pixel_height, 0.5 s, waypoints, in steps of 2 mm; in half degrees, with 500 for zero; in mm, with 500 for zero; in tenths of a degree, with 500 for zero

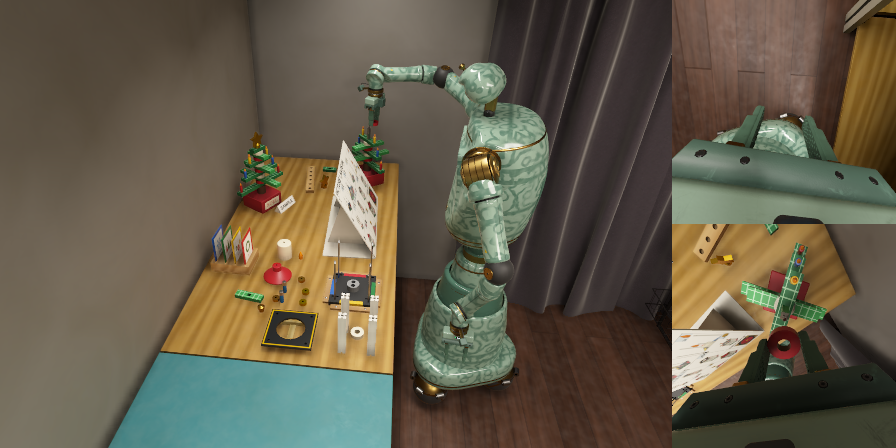R 172 855 2078, -1 100 -1, 52 1 86, 41. L 455 1458 1239, -1 98 -20, -96 4 28, 54. Base. Camera 1954, 0 56 83, 100 0 0

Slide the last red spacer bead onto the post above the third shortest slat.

R368122542500500500490 L454357248 B500500500
